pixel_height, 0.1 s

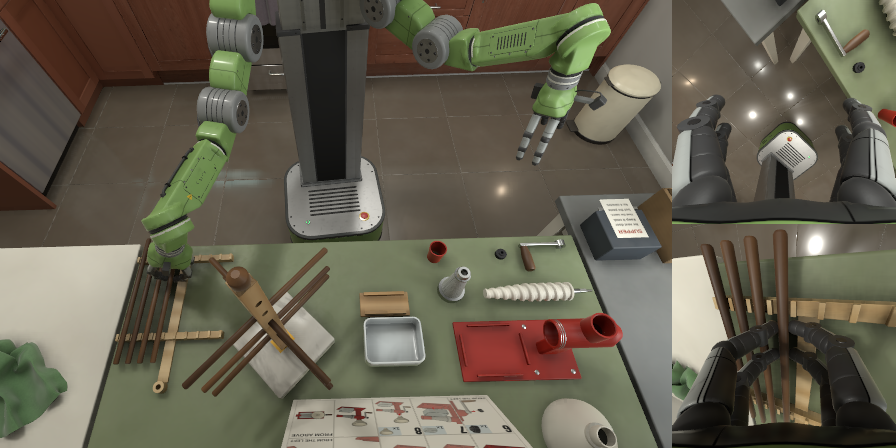R -439 828 346, -37 93 -1, 93 37 3, 9, tips 18 -13 147, 18 12 147, -18 13 147, -18 -12 147. L 485 644 607, 14 98 -14, -63 -2 -78, 126, tips 18 74 147, 18 -74 147, -18 -74 147, -18 74 147. Base. Camera 854, -2 86 50, 100 2 0

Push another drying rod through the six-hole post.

R171270027500500500491t500506497i500488495m500490495r500512495 L540138210500500500500 B500500500
